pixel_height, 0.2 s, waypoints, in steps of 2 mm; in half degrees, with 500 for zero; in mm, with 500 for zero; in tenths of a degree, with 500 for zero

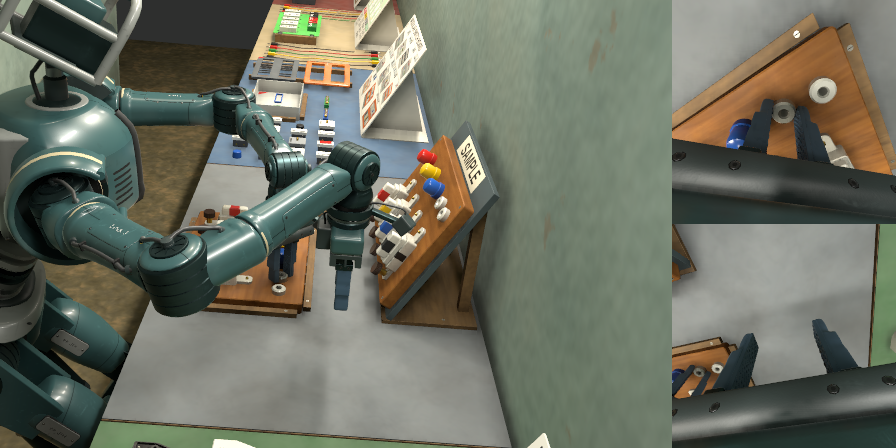R 61 647 1022, 0 100 0, -2 0 -100, 60. L -41 757 1242, 0 100 0, -72 0 -69, 24. Base. Camera 1595, 4 46 89, 100 -8 0

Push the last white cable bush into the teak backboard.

R341289474 L280277413500500500476 B500500500
